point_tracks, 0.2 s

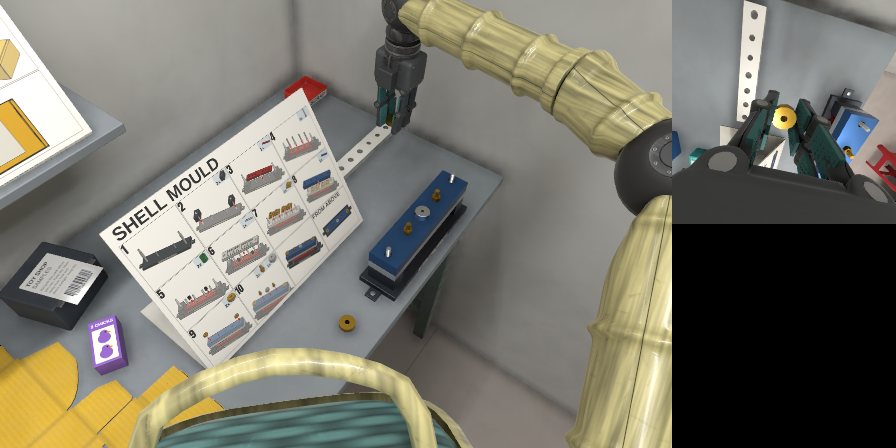R 116 -215 971, -1 64 77, 75 51 -41, 24. Camera 778, 0 -63 -78
0: (399.3, 63.3, 0.878)
1: (383.8, 111.7, 0.980)
2: (401.5, 121.0, 0.962)

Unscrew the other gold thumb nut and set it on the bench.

0: (430.6, 63.0, 0.878)
1: (415.2, 111.1, 0.981)
2: (426.4, 121.0, 0.961)
